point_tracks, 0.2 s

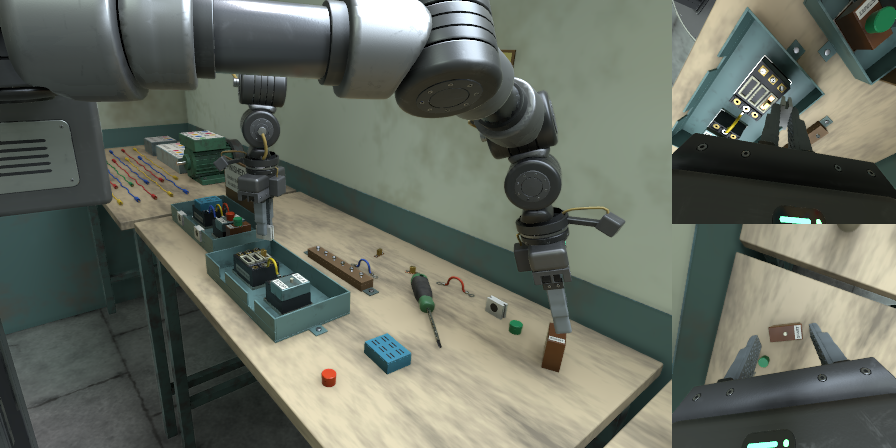R 338 131 677, 30 93 23, -37 33 -87, 68. L -149 7 941, -1 93 37, 38 -34 86, 12. Camera 1272, 2 -93 -36
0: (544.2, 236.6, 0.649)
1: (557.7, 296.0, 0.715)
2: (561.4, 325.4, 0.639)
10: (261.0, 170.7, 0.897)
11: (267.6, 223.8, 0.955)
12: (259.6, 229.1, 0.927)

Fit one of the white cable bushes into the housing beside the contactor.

0: (544.2, 236.5, 0.649)
1: (557.7, 295.9, 0.715)
2: (561.4, 325.3, 0.639)
10: (236.4, 174.8, 0.847)
11: (244.0, 232.1, 0.898)
12: (236.0, 235.0, 0.884)
